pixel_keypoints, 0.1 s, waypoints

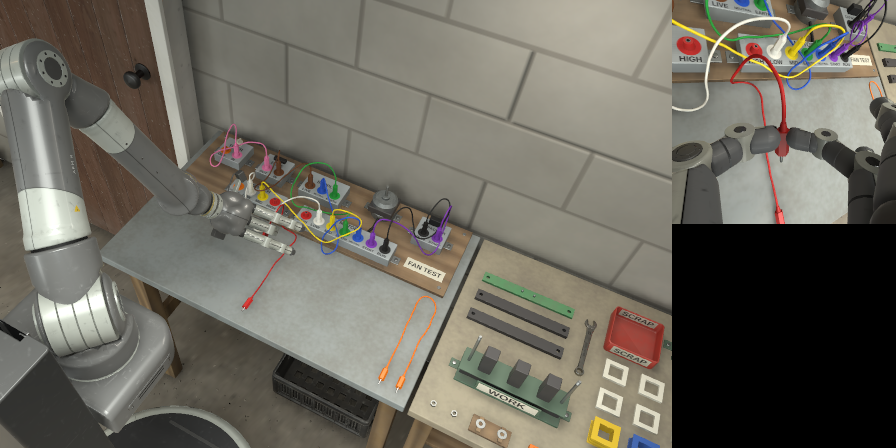R -169 11 1474, 62 28 73, 69 25 -68, 5, tips 0 -16 158, 30 96 176, 0 12 160, -30 95 176. Base. Camera 1289, 6 -64 -77

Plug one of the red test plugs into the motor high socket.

R403483516439492512443495515t500508496i500499500m500486492r500499501 B500500500
